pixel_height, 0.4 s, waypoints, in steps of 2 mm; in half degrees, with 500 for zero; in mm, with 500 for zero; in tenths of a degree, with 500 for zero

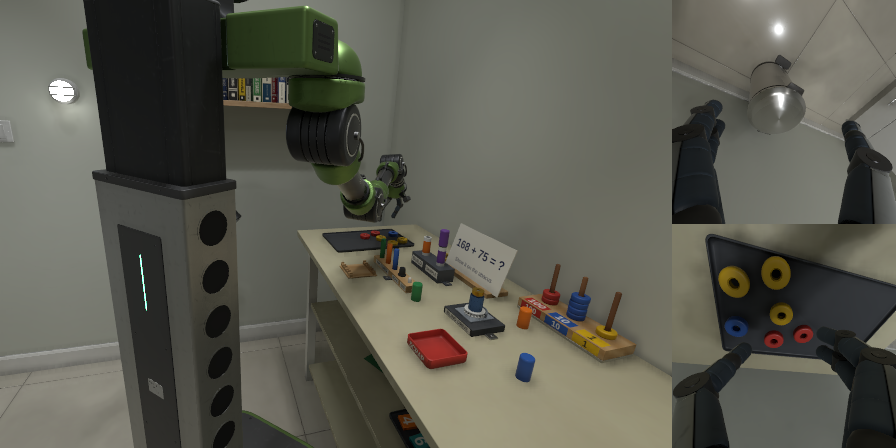R 225 396 1412, -20 96 18, -79 -6 -61, 71, tips 0 -45 145, 12 43 146, -12 43 147. L -544 649 1430, -30 96 -1, -67 -21 -71, 126, tips 0 75 145, 12 -74 147, -12 -74 147. Base. Camera 1292, 2 30 95, 100 -5 0

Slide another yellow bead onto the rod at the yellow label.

R382225423500499500501t500500500i500500500 L201261321
